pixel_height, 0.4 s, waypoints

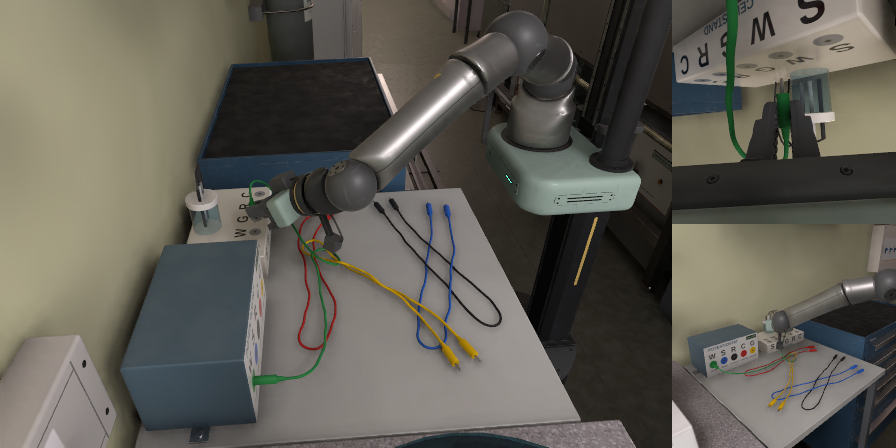R -157 482 746, -75 47 47, -54 0 -84, 10. Camera 587, -2 57 82, 100 3 0

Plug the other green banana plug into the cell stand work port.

R256212094500500500490
